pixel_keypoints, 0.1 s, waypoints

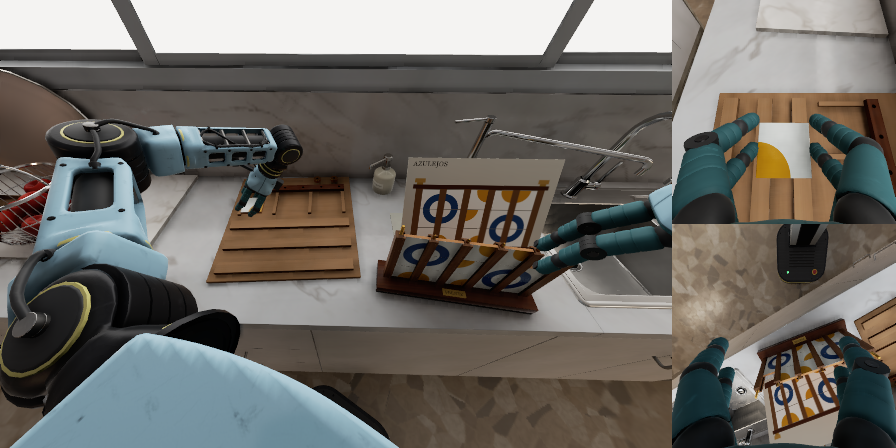R 306 60 246, 0 66 75, -85 -39 34, 112, tips 19 -66 131, 19 66 131, -19 66 131, -19 -66 131. L -253 -65 654, -61 53 58, -3 -75 66, 51, tips 18 34 131, 19 -33 131, -19 -35 131, -19 36 131. Base. Head 32 49. Camera 1531, 0 -66 -75

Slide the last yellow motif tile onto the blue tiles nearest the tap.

R899458499860630500709542499i500500500m500500500 L430424501414452504409480496t500500500i500500500m500516497r500485498 B498503489 E498500
